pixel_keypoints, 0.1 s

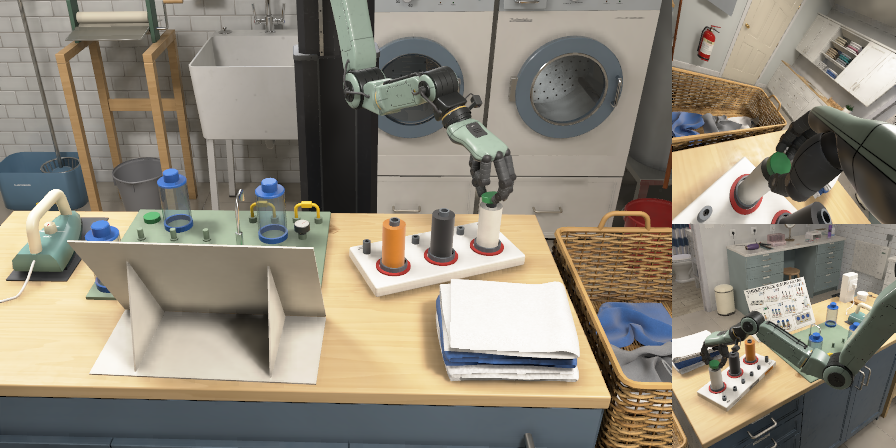R 338 -69 1470, 14 92 36, 53 23 -82, 34, tips 20 27 149, 30 81 150, 8 80 150, -13 52 67. Camera 1725, -2 -86 -51

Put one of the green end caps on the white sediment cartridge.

R650373500647450497660456505t501516497i499493499m500492497r500500500
